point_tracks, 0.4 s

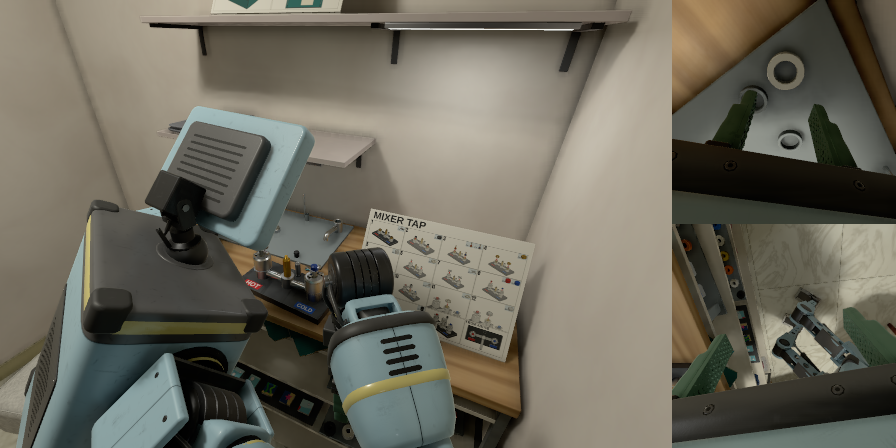R 26 247 508, -2 86 51, -30 48 -83, 110. L -340 -90 1384, -1 87 50, 95 -14 27, 52. Base. Camera 687, 1 -86 -51
0: (355.0, 324.1, 0.447)
1: (360.8, 344.3, 0.562)
2: (339.8, 416.2, 0.454)
10: (254.1, 176.7, 1.324)
11: (265.6, 201.5, 1.394)
12: (248.8, 203.5, 1.375)
base: (0.000, 0.000, 0.000)

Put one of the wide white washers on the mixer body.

0: (354.9, 324.4, 0.447)
1: (360.7, 344.6, 0.562)
2: (339.8, 416.5, 0.454)
10: (252.7, 175.4, 1.341)
11: (264.2, 199.8, 1.411)
12: (247.5, 201.6, 1.394)
